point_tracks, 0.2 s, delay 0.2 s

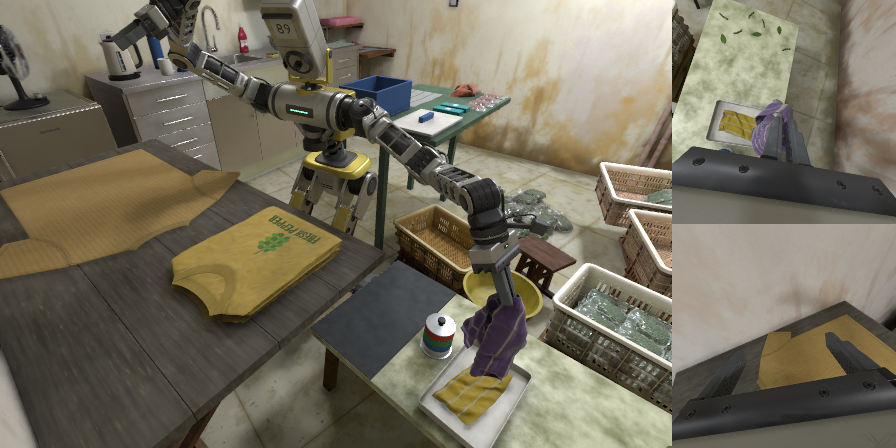R -542 -458 871, -74 66 -12, -54 -47 69, 110. L 340 144 686, 32 94 11, -72 32 -62, 7. Base. Camera 1003, -2 -83 -56
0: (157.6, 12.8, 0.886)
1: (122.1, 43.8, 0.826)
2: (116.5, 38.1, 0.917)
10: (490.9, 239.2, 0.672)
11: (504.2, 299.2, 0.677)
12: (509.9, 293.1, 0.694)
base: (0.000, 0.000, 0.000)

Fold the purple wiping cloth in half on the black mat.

0: (157.5, 12.7, 0.886)
1: (122.1, 43.7, 0.826)
2: (116.5, 37.9, 0.916)
10: (475.7, 237.5, 0.693)
11: (483.0, 296.2, 0.701)
12: (488.5, 291.2, 0.718)
